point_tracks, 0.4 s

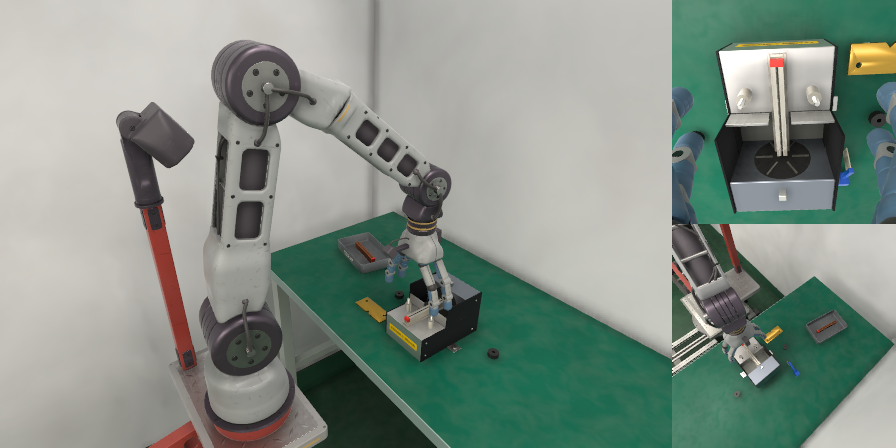R 176 143 971, 3 89 46, -54 -37 75, 126, tips 19 -70 147, 18 72 147, -18 72 147, -18 -72 147. Base. Camera 715, -3 -89 -46
0: (419.4, 240.9, 0.915)
1: (440.2, 306.2, 0.916)
2: (394.4, 273.4, 1.025)
3: (0.019, -0.070, 0.147)
4: (0.018, 0.072, 0.147)
5: (-0.018, 0.072, 0.147)
6: (-0.018, -0.072, 0.147)
base: (0.000, 0.000, 0.000)

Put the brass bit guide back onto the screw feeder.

0: (408.3, 241.3, 0.941)
1: (418.6, 303.4, 0.947)
2: (394.1, 274.3, 1.046)
3: (0.019, -0.057, 0.147)
4: (0.018, 0.055, 0.147)
5: (-0.018, 0.055, 0.147)
6: (-0.018, -0.054, 0.147)
